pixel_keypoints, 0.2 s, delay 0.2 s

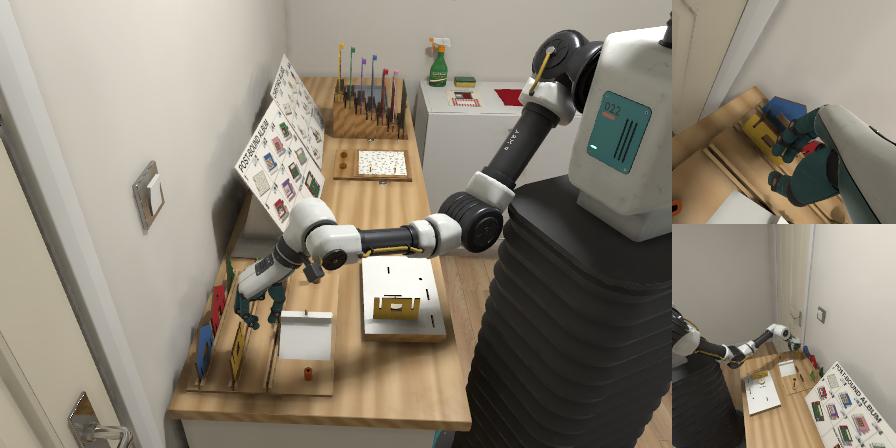R -139 181 950, 0 83 56, -97 13 -19, 16, tips 15 32 124, 24 62 125, 6 62 125, -10 40 66, -21 40 59. Base. Camera 810, 0 -82 -57

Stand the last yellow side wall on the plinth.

R390580487406653484390652492t500500500i500500500m500500500r500500499l499500499 B500500500
